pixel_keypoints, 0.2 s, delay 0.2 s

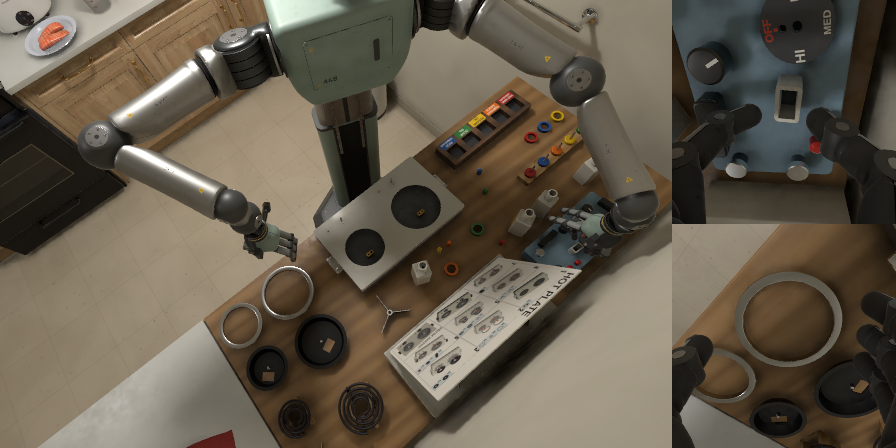R -178 77 1114, 14 39 91, 99 -2 -14, 99, tips 0 -59 145, 23 57 147, 0 57 147, -23 57 147. L 693 54 1096, 9 34 94, 54 77 -33, 30, tips 0 25 145, 23 -102 130, 0 -23 147, -23 -102 130. Base. Camera 1204, -13 -39 -91

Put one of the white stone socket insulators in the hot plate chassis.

R424516500416539500458538500t500500500i500500500m500500500r500500500 L762513521745542521734525518t500500500i500498499m500500500r500498499 B500500500
